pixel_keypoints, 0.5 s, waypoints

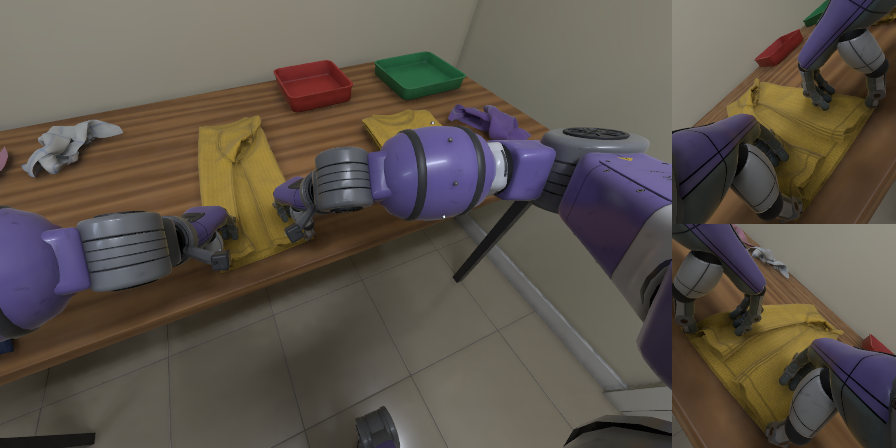R -78 2 518, -3 57 82, -68 -61 40, 49, tips 14 15 124, 21 78 125, 4 80 125, -13 77 122. L -202 47 485, -1 56 83, 5 83 -56, 48, tips 15 -16 124, 21 -78 125, 4 -80 125, -13 -77 122. Base. Head -23 53. Camera 434, 0 -60 -80

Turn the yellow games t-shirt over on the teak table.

R451438517461504534456495496t503538491i499473496m501481497r500487500 L366477521392541546394527490t503462491i499526495m500518497r500513500 B500500500 E500499
